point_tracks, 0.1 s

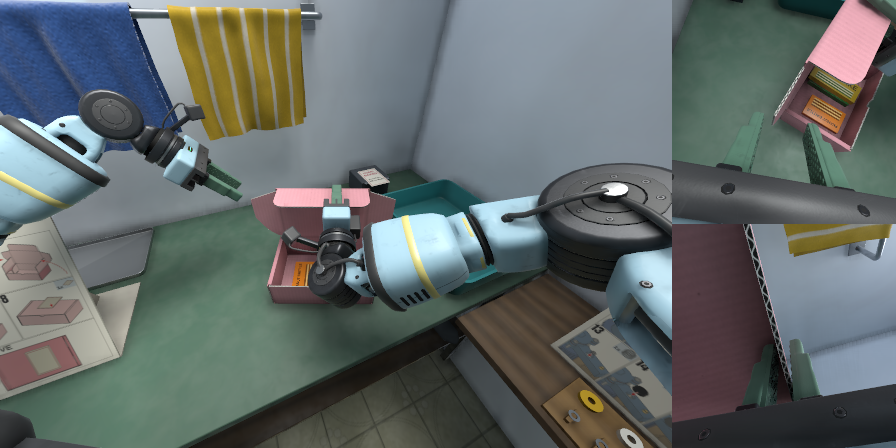R 2 -66 499, 0 -76 65, -1 -65 -76, 13. L -221 -77 494, 61 42 67, 34 63 -70, 41. Base. Head 7 41. Camera 1283, 0 -75 -66
0: (335.6, 236.6, 0.421)
1: (335.8, 198.6, 0.511)
2: (335.7, 187.2, 0.486)
10: (174.1, 153.1, 0.413)
11: (234.2, 195.2, 0.473)
12: (233.4, 180.8, 0.515)
base: (0.000, 0.000, 0.000)
head: (0.120, 0.720)

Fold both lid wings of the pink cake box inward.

0: (335.4, 240.8, 0.431)
1: (335.6, 200.1, 0.516)
2: (335.5, 189.7, 0.489)
10: (174.3, 153.5, 0.414)
11: (234.3, 195.5, 0.473)
12: (233.4, 181.1, 0.516)
head: (0.119, 0.720)
